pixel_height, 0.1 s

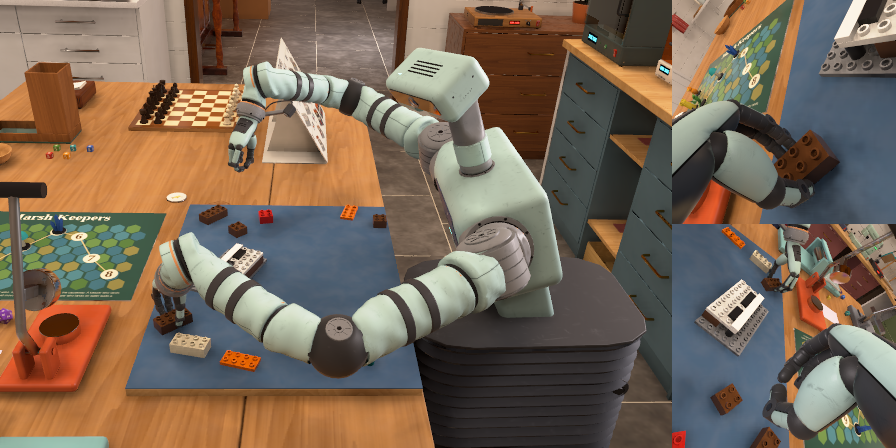R -188 606 1292, 0 100 0, -47 0 -88, 0, tips 15 31 91, 15 48 92, 5 36 62. L -280 737 934, 0 100 0, 67 0 -74, 29, tips 13 -17 105, 20 -58 106, 5 -59 106. Base. Camera 775, 2 50 87, 100 -3 0

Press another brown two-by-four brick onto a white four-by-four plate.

R242169169t500500500i500500500m500500500 L171314038500500500485t500499500i500504500m500501500
